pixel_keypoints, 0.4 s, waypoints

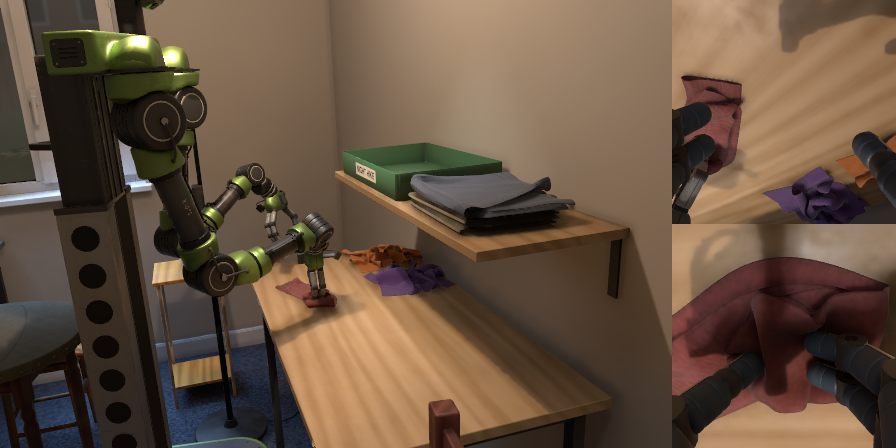R -61 206 1680, 5 95 32, 27 29 -92, 26, tips 0 -22 145, 12 22 146, -12 22 146. L -166 35 1897, 33 94 3, 59 -23 78, 90, tips 0 54 145, 12 -54 146, -12 -53 147. Base. Camera 670, -6 -96 -27

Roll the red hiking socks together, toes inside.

R477547497478599494481606501t500507500i500493500m500493500 L439464500460509498440519502t500500500i500500500m500499499 B500500500
